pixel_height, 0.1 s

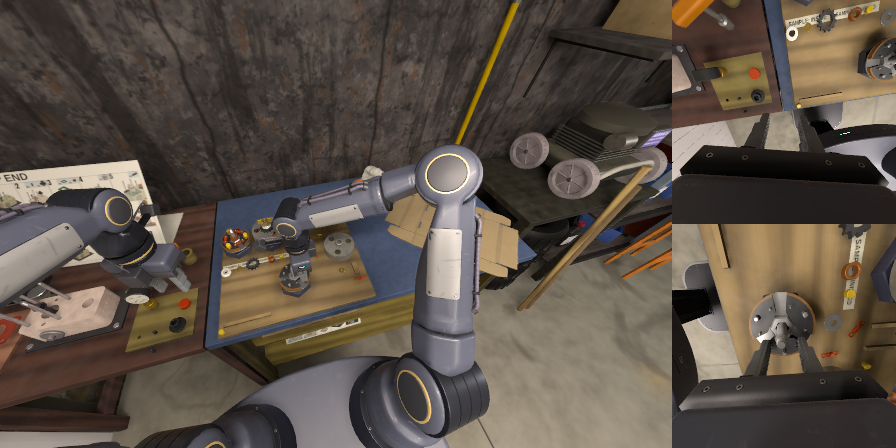R -97 591 352, 0 100 0, -28 0 96, 39. L -351 461 238, 0 100 0, 100 0 2, 40. Base. Camera 666, 0 74 67, 100 0 0

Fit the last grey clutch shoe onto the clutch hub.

R301270074500500500515 L172285204 B500500500
